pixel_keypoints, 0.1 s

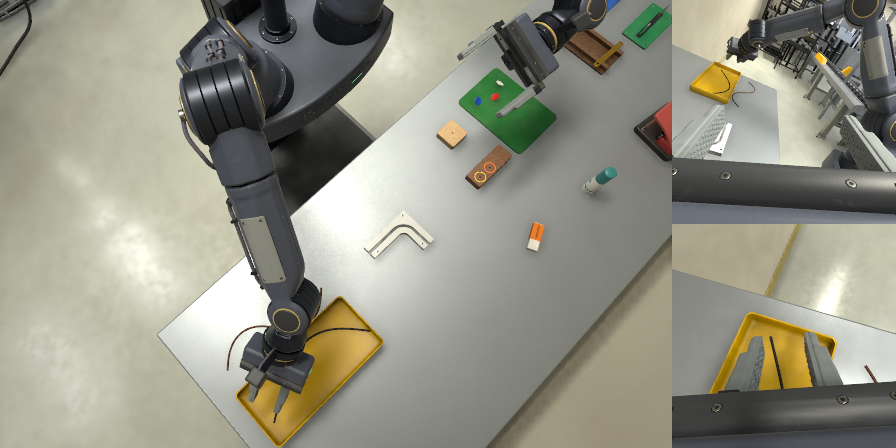R -123 309 820, -27 83 49, -92 -37 12, 38. L 257 -244 804, -78 61 -11, -60 -79 -14, 110. Camera 1814, -1 -29 -96

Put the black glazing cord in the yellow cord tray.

R434647474440732476408716474 L698230500626241500667334500
